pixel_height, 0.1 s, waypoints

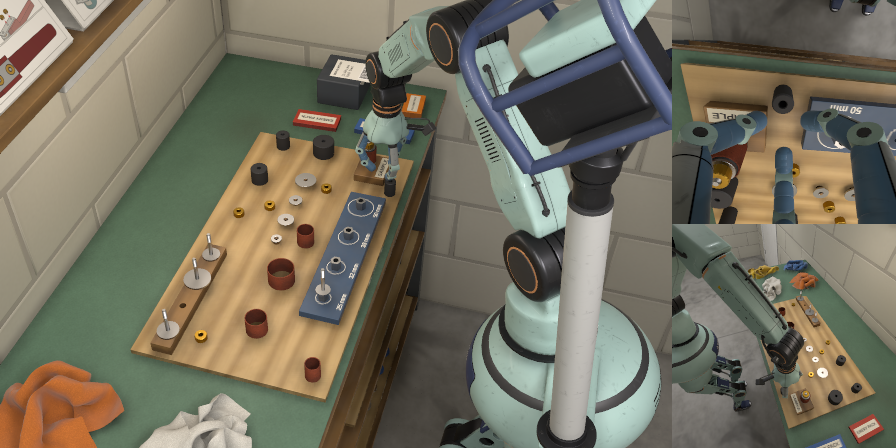R 104 1180 1414, 0 100 -1, -66 0 -75, 36, tips 0 -26 147, 23 13 146, -22 13 146. Base. Camera 1268, 0 69 72, 100 0 0

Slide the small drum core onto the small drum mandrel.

R389166089500491500499t500500500i500500500m500500500 B500500500
